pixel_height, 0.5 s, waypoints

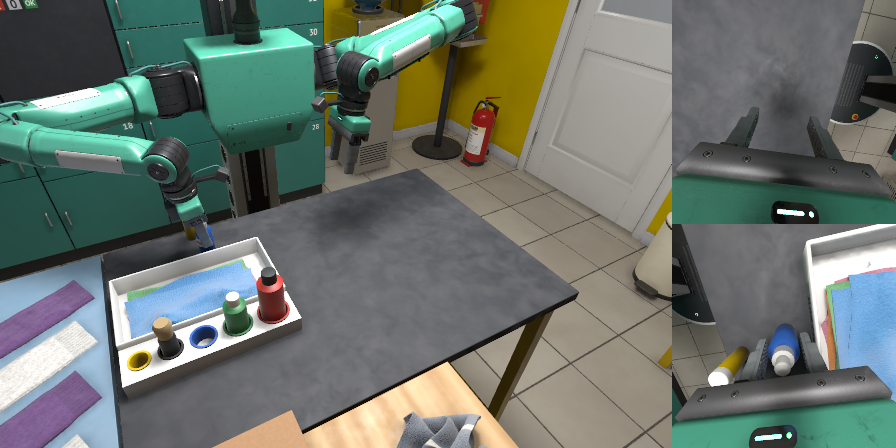R -298 605 735, 15 99 8, 45 0 -89, 43. L 18 484 866, -15 98 -9, -45 1 89, 66. Base. Camera 667, 1 61 79, 100 -1 0

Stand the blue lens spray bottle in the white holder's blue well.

R203234062500500500489 L341161183501500500500 B500500500
